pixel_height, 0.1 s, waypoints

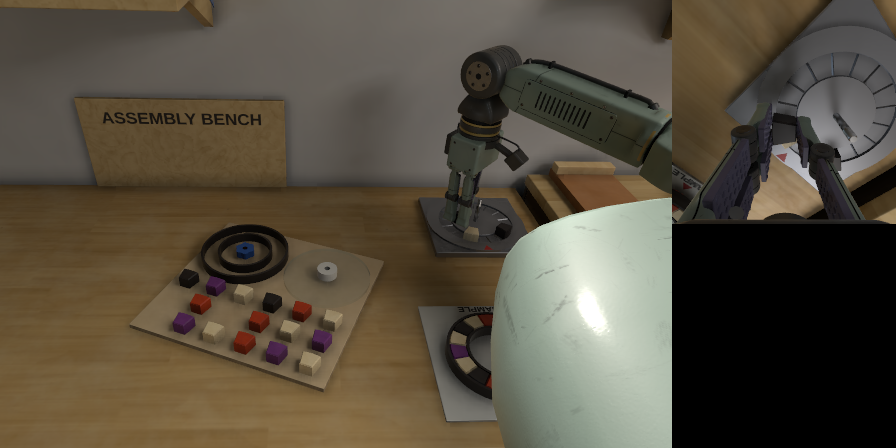R 237 476 743, -1 100 0, 66 1 75, 21. Base. Camera 543, 2 57 82, 100 -3 0

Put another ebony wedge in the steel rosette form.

R462211063500502500496 B500500500
